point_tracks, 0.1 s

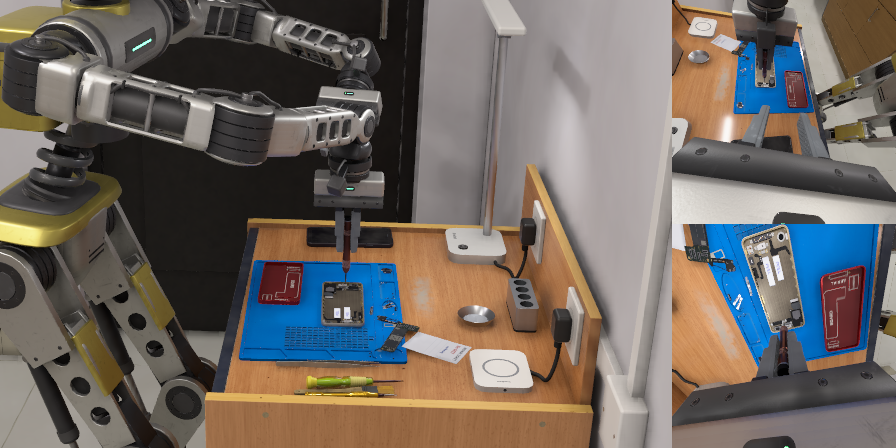R 18 33 1845, -3 92 39, -100 -4 1, 11. L 5 -132 1990, -20 85 -49, -97 -11 21, 40. Base. Camera 825, 3 -92 -38
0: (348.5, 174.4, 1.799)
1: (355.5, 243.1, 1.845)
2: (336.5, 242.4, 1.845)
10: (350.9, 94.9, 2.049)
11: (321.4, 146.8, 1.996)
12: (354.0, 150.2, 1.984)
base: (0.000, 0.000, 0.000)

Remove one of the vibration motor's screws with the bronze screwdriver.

0: (348.5, 174.7, 1.798)
1: (352.1, 243.2, 1.845)
2: (339.9, 242.8, 1.845)
10: (351.0, 94.9, 2.049)
11: (321.4, 146.8, 1.996)
12: (354.0, 150.2, 1.984)
